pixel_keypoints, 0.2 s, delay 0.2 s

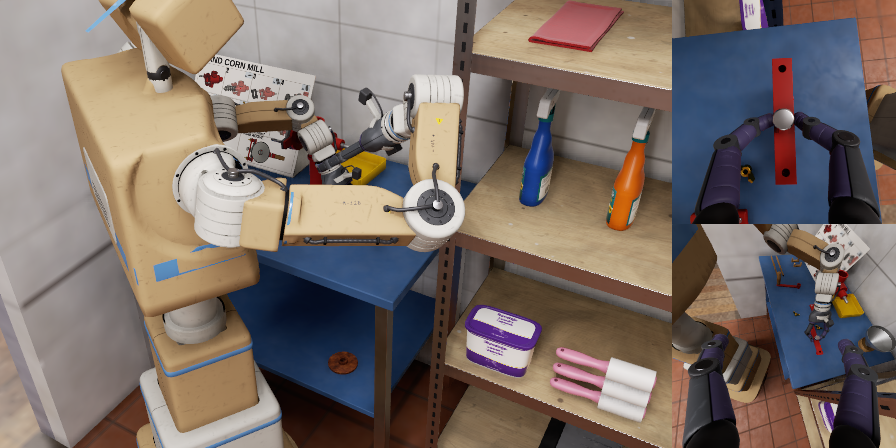R 31 -143 1405, -49 19 85, 72 -46 51, 126, tips 0 -74 146, 0 74 147. L 50 -7 1801, 42 86 29, -55 50 -66, 18, tips 0 18 145, 0 -17 146. Base. Camera 1104, -2 -82 -57

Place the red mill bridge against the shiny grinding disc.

L499430499517496502521489496t500485494i500522491
